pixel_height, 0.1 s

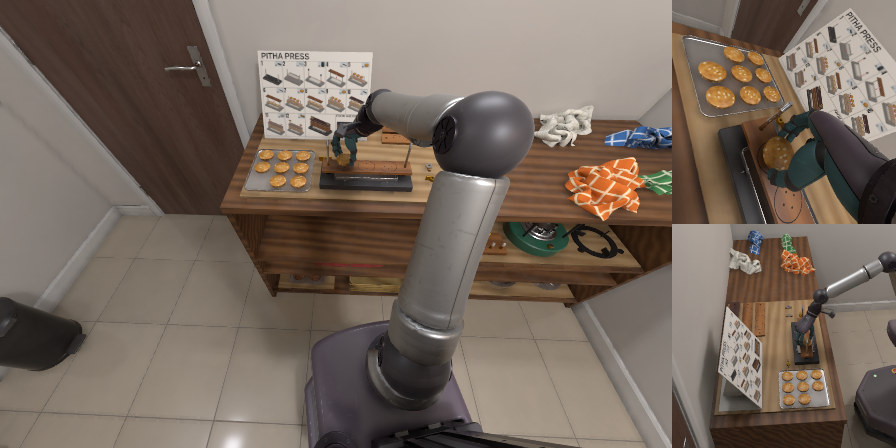R 29 498 653, 0 100 0, -61 0 80, 50, tips 15 13 124, 24 78 126, 7 79 125, -10 41 61, -21 40 55. Base. Camera 600, 0 80 61, 100 0 0

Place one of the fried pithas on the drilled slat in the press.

R344159091500500500486t500505500i500498500m500497499r500500500l500500500
